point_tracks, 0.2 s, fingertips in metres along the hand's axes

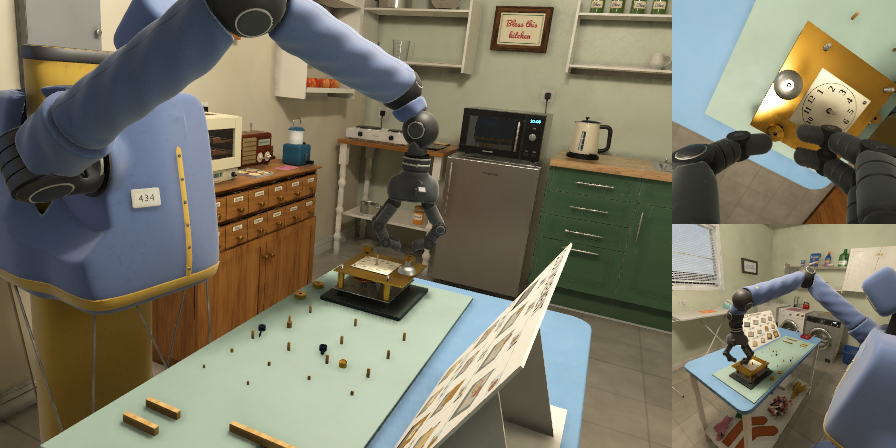R 155 54 1204, -9 96 27, -100 -8 -3, 25, tips 0 -25 158, 15 23 160, -15 23 160. Base. Camera 472, 8 -96 -26
0: (411.1, 194.9, 1.172)
1: (414.6, 248.2, 1.205)
2: (394.3, 246.6, 1.203)
3 thumb: (0.000, -0.025, 0.158)
4 index: (0.015, 0.023, 0.160)
5 middle: (-0.015, 0.023, 0.160)
base: (0.000, 0.000, 0.000)

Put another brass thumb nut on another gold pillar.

0: (390.0, 189.9, 1.166)
1: (393.8, 243.2, 1.201)
2: (373.7, 242.4, 1.193)
5 middle: (-0.015, 0.022, 0.160)
